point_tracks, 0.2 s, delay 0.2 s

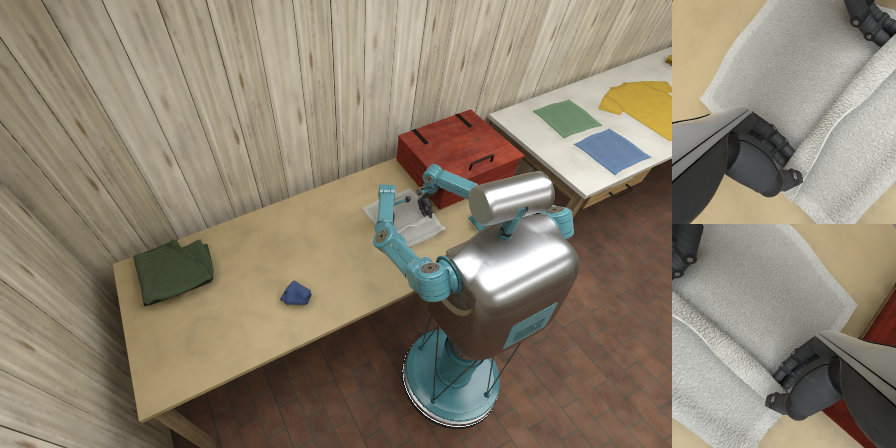R 426 -42 1887, 31 92 25, -31 -15 94, 18, tips 15 30 124, 21 64 126, 4 63 125. L 245 31 1838, 22 95 23, 21 18 -96, 19, tips 15 -30 124, 21 -64 126, 4 -63 125. Base. Camera 2299, -4 -62 -78
0: (420.7, 189.4, 1.857)
1: (429.5, 214.4, 1.869)
2: (425.2, 213.4, 1.905)
3: (0.015, 0.030, 0.124)
4: (0.021, 0.064, 0.126)
5: (0.004, 0.063, 0.125)
10: (384.5, 204.3, 1.811)
11: (391.1, 230.8, 1.820)
12: (388.2, 229.0, 1.857)
13: (0.015, -0.030, 0.124)
14: (0.021, -0.064, 0.126)
15: (0.004, -0.063, 0.125)
base: (0.000, 0.000, 0.000)

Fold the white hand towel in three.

0: (421.5, 189.3, 1.849)
1: (431.3, 214.8, 1.853)
2: (424.5, 212.8, 1.909)
3: (0.015, 0.021, 0.124)
4: (0.021, 0.074, 0.125)
5: (0.004, 0.076, 0.125)
10: (384.8, 204.0, 1.802)
11: (392.1, 231.1, 1.804)
12: (387.6, 228.2, 1.861)
13: (0.015, -0.021, 0.124)
14: (0.021, -0.074, 0.125)
15: (0.004, -0.076, 0.125)
